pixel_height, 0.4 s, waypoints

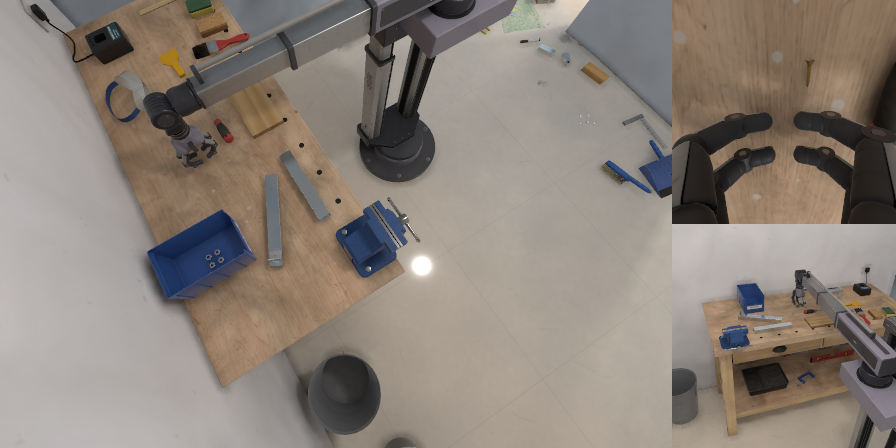R -487 931 510, 0 100 0, 77 0 64, 18, tips 18 -17 131, 18 16 131, -18 16 131, -18 -16 131. Camera 948, -4 96 28, 100 4 0

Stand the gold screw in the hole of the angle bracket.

R196136014500502500500t500500500i500501500m500501500r500499500
